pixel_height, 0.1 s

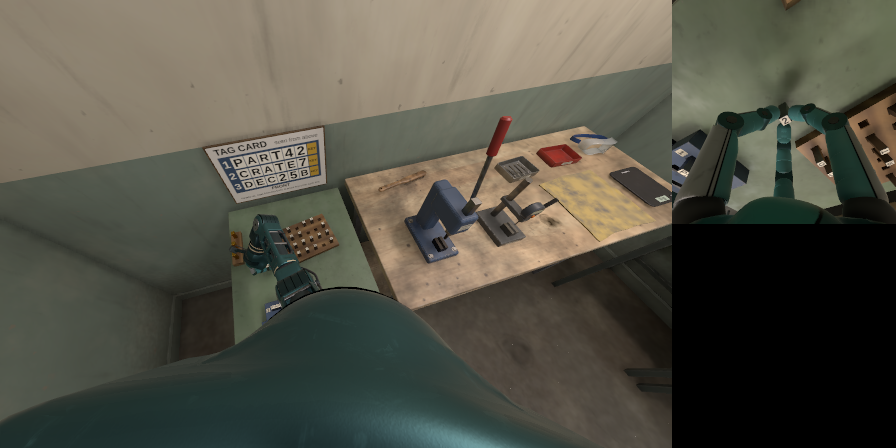R -267 819 330, -2 100 5, 66 -3 75, 14, tips 0 -15 152, 13 8 153, -13 8 153. Base. Camera 858, 0 84 54, 100 0 0

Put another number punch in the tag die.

R266265039500500500486t500504500i496498500m503498500
